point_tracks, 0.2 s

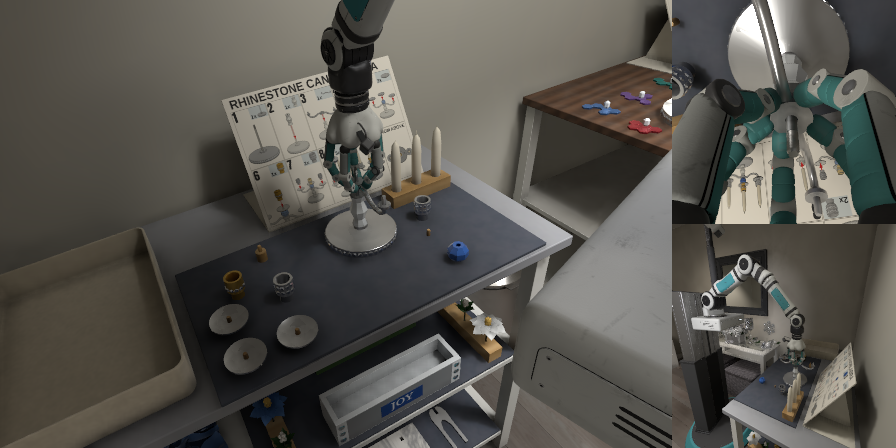R 45 -86 883, 10 80 59, -72 -34 60, 25, tips 0 -17 147, 23 -7 145, 15 21 146, -12 15 146, -15 -4 146. Base. Camera 1437, -10 -80 -59
0: (353.0, 121.2, 0.812)
1: (366.8, 182.2, 0.869)
2: (349.5, 175.6, 0.896)
3: (0.000, -0.017, 0.147)
4: (0.023, -0.007, 0.145)
5: (0.015, 0.021, 0.146)
6: (-0.012, 0.015, 0.146)
7: (-0.015, -0.004, 0.146)
base: (0.000, 0.000, 0.000)

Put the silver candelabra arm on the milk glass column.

0: (353.7, 129.3, 0.821)
1: (364.3, 188.0, 0.883)
2: (352.9, 183.5, 0.900)
3: (0.000, 0.000, 0.137)
4: (0.003, -0.001, 0.134)
5: (0.002, 0.001, 0.133)
6: (0.003, -0.003, 0.132)
7: (0.005, 0.002, 0.133)
